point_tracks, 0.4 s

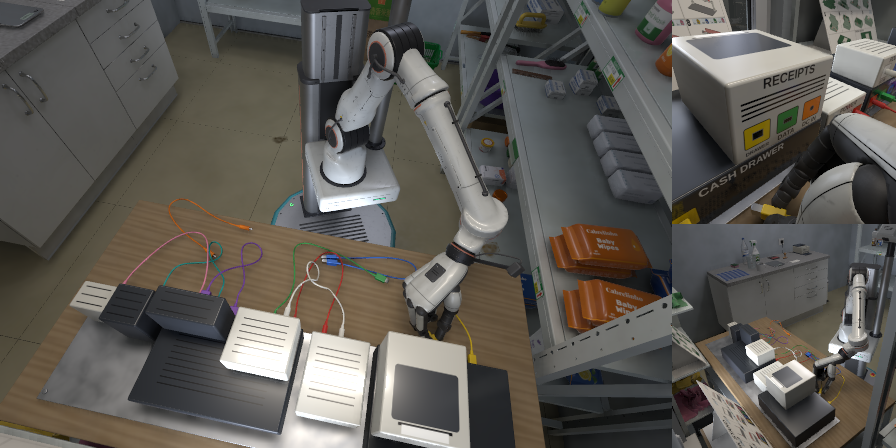R 229 261 774, 13 88 46, -93 26 -25, 0, tips 22 53 176, 23 80 178, 9 63 93, -14 58 82, -31 58 74. Base. Camera 810, 5 -57 -82
0: (433.2, 294.6, 0.719)
1: (436.5, 333.2, 0.776)
2: (429.1, 336.2, 0.771)
3: (0.022, 0.053, 0.176)
4: (0.023, 0.080, 0.178)
5: (0.009, 0.063, 0.093)
6: (-0.014, 0.058, 0.082)
7: (-0.031, 0.058, 0.074)
base: (0.000, 0.000, 0.000)

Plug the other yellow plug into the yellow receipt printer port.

0: (425.4, 289.3, 0.703)
1: (439.1, 327.9, 0.755)
2: (430.9, 331.0, 0.755)
3: (0.024, 0.069, 0.171)
4: (0.026, 0.064, 0.172)
5: (0.009, 0.064, 0.090)
6: (-0.015, 0.060, 0.080)
7: (-0.031, 0.059, 0.072)
